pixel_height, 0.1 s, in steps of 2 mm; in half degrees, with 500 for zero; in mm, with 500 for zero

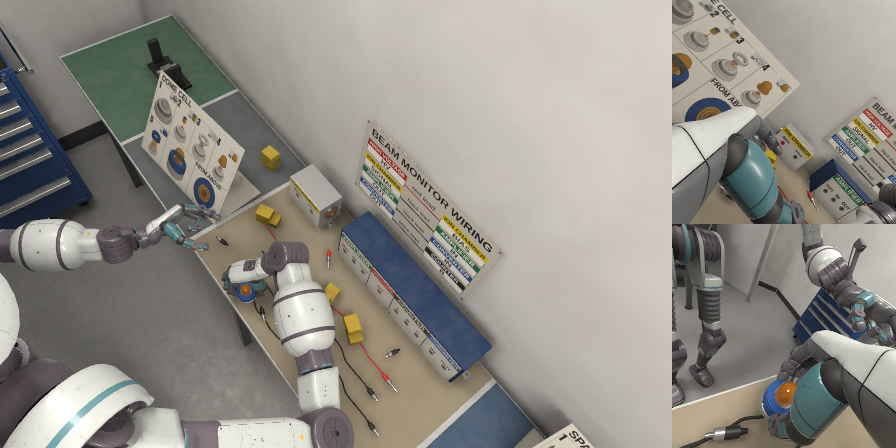R -156 1375 554, -3 100 -5, -98 -2 18, 47, tips 22 24 153, 34 91 154, 9 90 154. L -266 1262 689, 96 21 -21, -21 1 -98, 52, tips 21 -8 153, 21 -107 155, 9 -54 93. Camera 2293, 7 86 50, 100 -8 0

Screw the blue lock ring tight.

R245289459500500500487t499499500 L208230516500500500501t500501500i500500499m500500500
